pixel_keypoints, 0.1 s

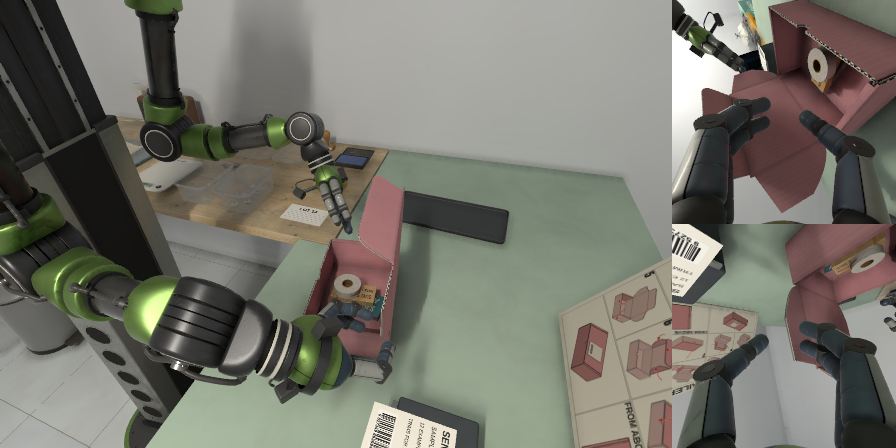R 50 153 491, 65 6 75, -61 -55 57, 34, tips 0 -26 145, 12 25 147, -12 25 146. L 18 -4 748, 30 80 -52, 28 44 85, 31, tips 0 25 145, 12 -23 146, -12 -23 146. Base. Camera 588, -4 -80 -59

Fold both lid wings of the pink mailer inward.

R475686511550685504522641511t500499500i500500500m500500500 L511410551531475552515462557t500502501i500498500m500498500 B500500500
